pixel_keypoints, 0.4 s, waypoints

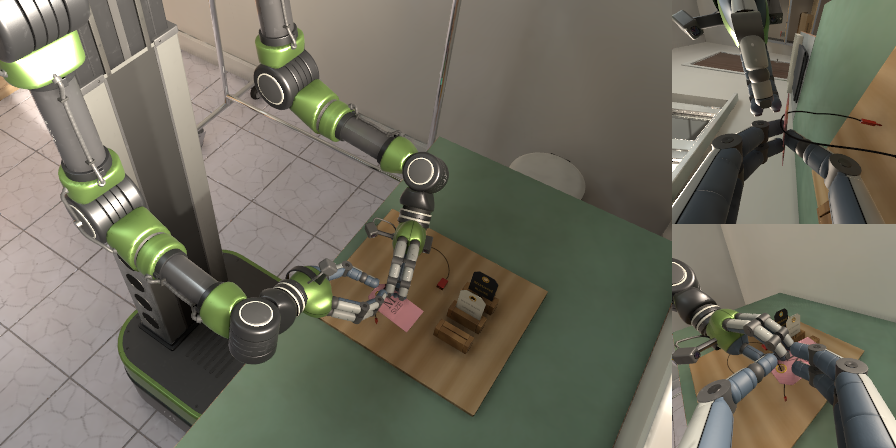R 63 113 1074, 90 4 43, 25 75 -61, 14, tips 0 -16 145, 12 15 146, -12 15 146. L 105 119 1104, -26 77 -58, -6 59 80, 0, tips 0 7 144, 12 -6 146, -12 -6 146. Base. Camera 1865, 1 -63 -78

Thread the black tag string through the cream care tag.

R449612515t500500500i500500500m500500500 L572521502558605500559596500t500491496i500508496m500510495 B500500500
